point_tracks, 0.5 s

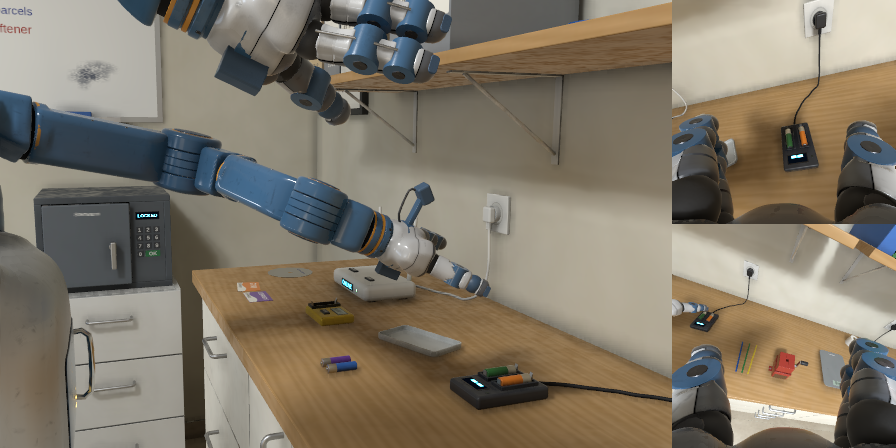R 22 -108 482, 87 37 32, 40 -14 -91, 115, tips 0 -72 116, 15 70 117, -15 70 117. L 159 59 906, 86 35 37, 28 29 -92, 115, tips 0 72 116, 15 -71 117, -15 -71 117. Camera 387, 1 -99 -15
0: (213.3, -2.4, 0.443)
1: (329.1, 104.1, 0.543)
2: (410.0, 40.6, 0.421)
3: (0.000, -0.072, 0.116)
4: (0.015, 0.070, 0.117)
5: (-0.015, 0.070, 0.117)
10: (377.6, 235.9, 0.861)
11: (473.0, 283.2, 0.844)
12: (429.9, 249.5, 0.967)
13: (0.000, 0.072, 0.116)
14: (0.015, -0.071, 0.117)
15: (-0.015, -0.071, 0.117)

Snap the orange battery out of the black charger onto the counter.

0: (216.2, 73.9, 0.451)
1: (329.9, 165.1, 0.551)
2: (409.6, 120.2, 0.428)
10: (377.5, 273.3, 0.868)
11: (472.1, 321.0, 0.851)
12: (429.5, 282.7, 0.975)
